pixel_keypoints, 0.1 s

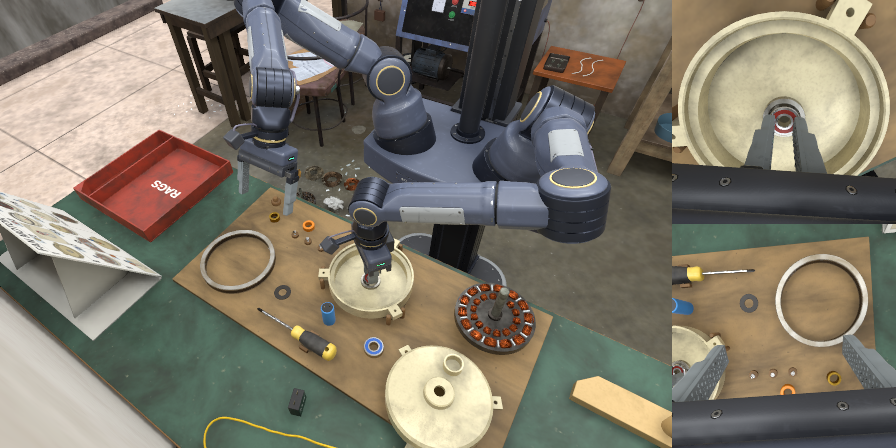R -145 -54 872, -14 85 51, -83 -38 41, 110. L 76 107 922, 6 66 75, -29 -71 64, 17. Base. Camera 1673, -7 -66 -75

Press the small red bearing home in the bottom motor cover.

R432377500 L534520500 B500500500
